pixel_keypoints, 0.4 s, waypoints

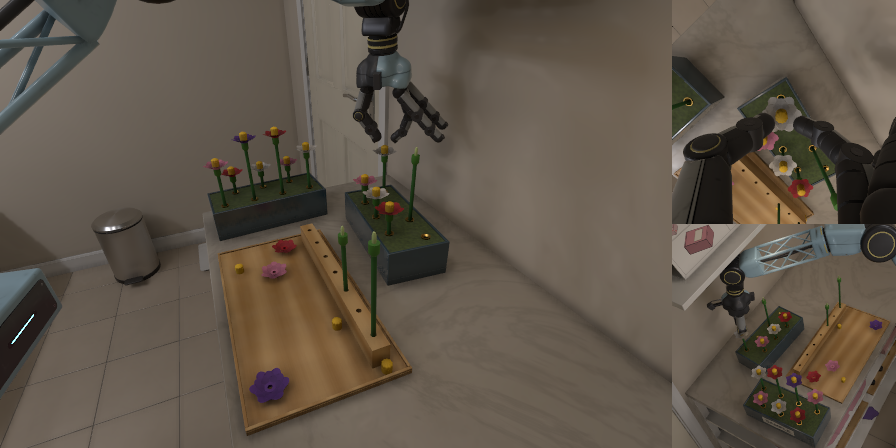R 116 -211 833, 12 78 61, 94 10 -32, 21, tips 0 -23 176, 30 123 158, 0 21 178, -30 121 160. Camera 479, -5 -86 -51

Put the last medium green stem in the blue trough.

R548276485539357489559358487t500498500i500502499m500502500r500503496
